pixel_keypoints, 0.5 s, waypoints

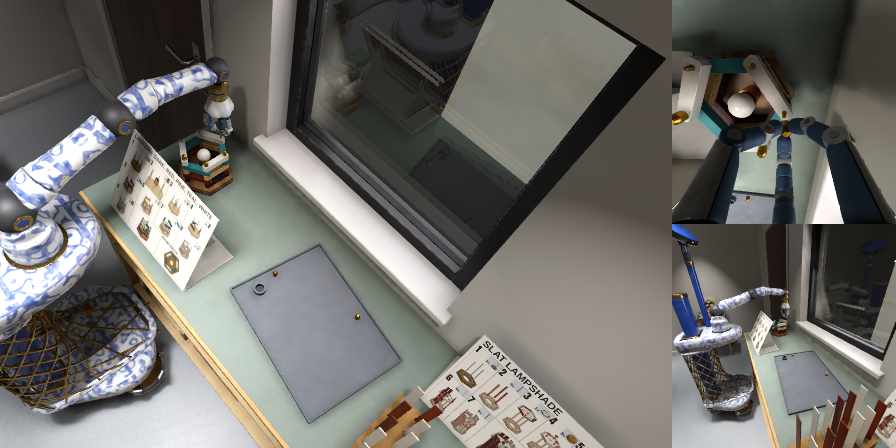R -387 -318 1624, -15 53 83, 96 -14 26, 10, tips 0 -11 146, 12 7 147, -12 7 146. Base. Camera 1423, 15 -53 -83

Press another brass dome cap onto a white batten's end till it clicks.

R382324509381362510387362508t500505497i492496496m509496496 B500500500
